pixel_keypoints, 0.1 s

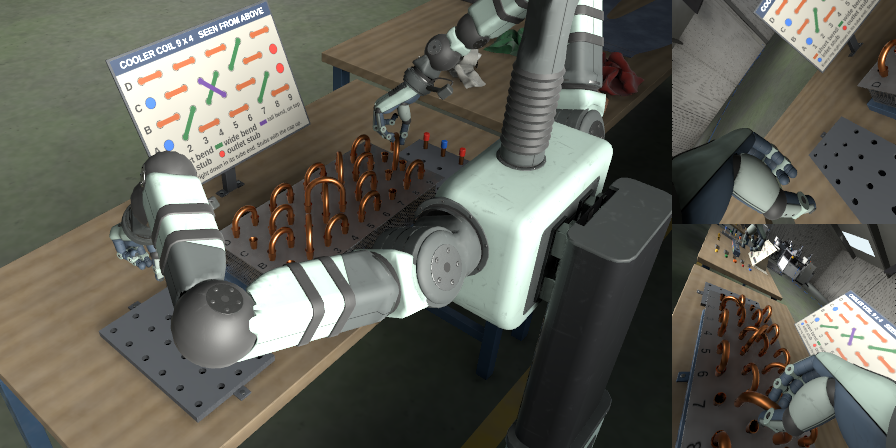R 109 -174 1401, -1 88 47, -100 0 -2, 7, tips 12 14 105, 18 34 98, 4 34 94, -8 28 56. L -300 63 1076, 0 79 62, 75 41 -53, 18, tips 13 -4 104, 16 -35 98, 4 -35 94, -8 -27 57. Base. Camera 1838, 0 -78 -63

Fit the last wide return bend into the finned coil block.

R551306495553391495544391494t500507499i499499499m500498498r500500501 L296467500316565501304551499t500500500i500500500m500500500r500500500 B500500500
